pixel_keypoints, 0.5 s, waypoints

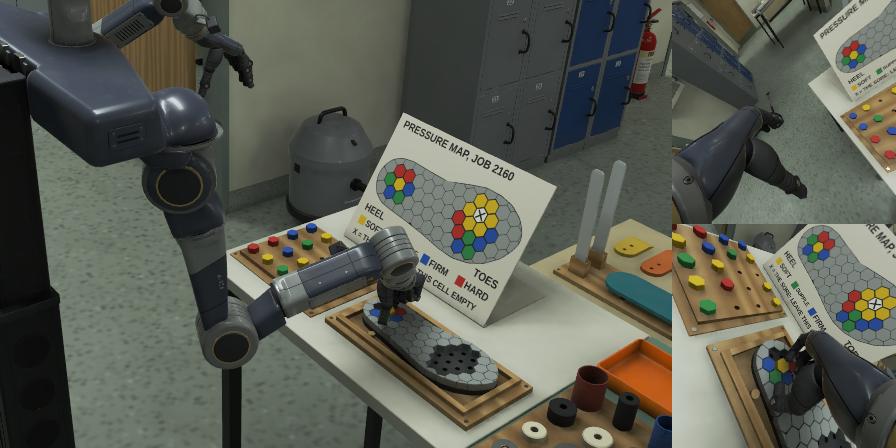R 98 168 1650, -7 86 51, 29 -47 84, 21, tips 18 22 107, 17 71 108, 6 44 67, -10 42 58, -22 41 53. L -231 -286 1850, -6 87 49, -76 28 -58, 96, tips 15 12 123, 21 -106 124, 4 -106 125, -13 -107 122, -28 -104 102. Base. Camera 1846, 6 -87 -49

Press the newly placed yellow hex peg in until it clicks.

R555570503546660500552639503t500499500i500502500m500500507r500499506l500499505 L390211500366303500412287500 B500500500
